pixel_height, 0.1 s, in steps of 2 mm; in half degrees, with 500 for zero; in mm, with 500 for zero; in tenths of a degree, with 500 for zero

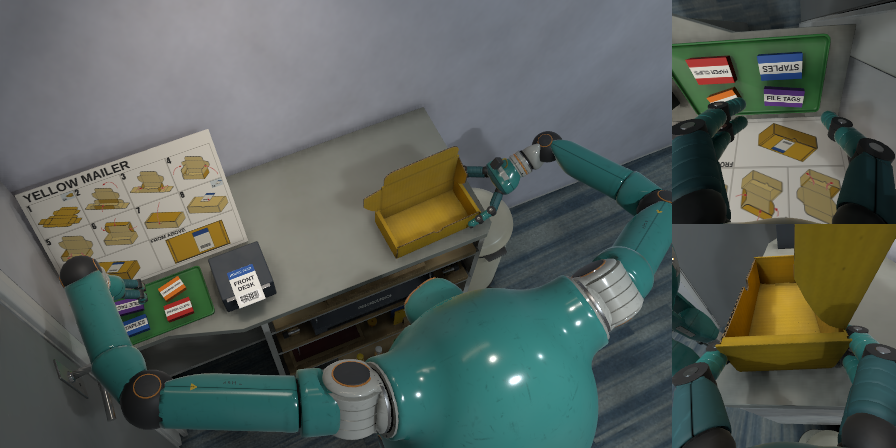R 246 1451 837, -83 40 -38, -42 -1 91, 104, tips 0 -61 146, 12 60 147, -12 60 147. L -522 1384 566, -5 98 18, -96 0 -27, 83, tips 0 51 146, 12 -49 147, -12 -50 147. Base. Camera 2332, -3 88 47, 100 4 0

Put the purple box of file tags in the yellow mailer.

R460202439500500500485t500526501i500476501m500475501 L116300474500500500499t500501500i500500500m500500500 B500500500
